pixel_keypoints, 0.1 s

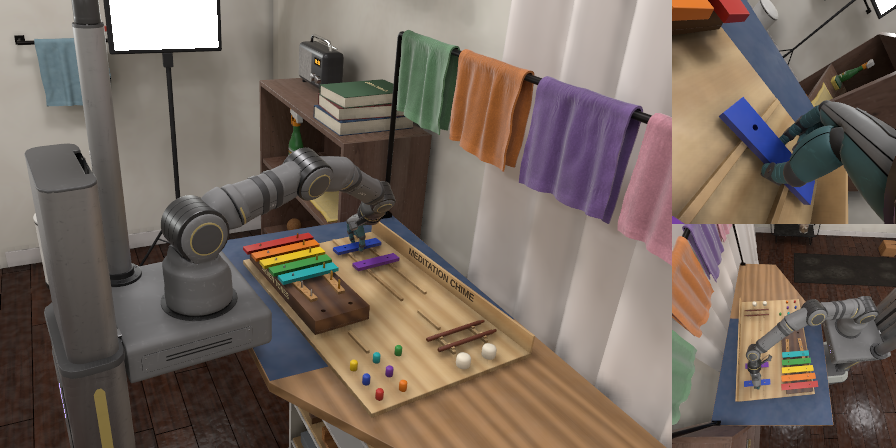R 59 57 1725, 6 87 49, -49 -40 77, 16, tips 12 20 105, 13 59 105, 6 37 62. Base. Camera 838, 4 -90 -44

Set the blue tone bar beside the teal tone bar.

R518469498522528502518524495t501507499i501495499m500500498 B500500500
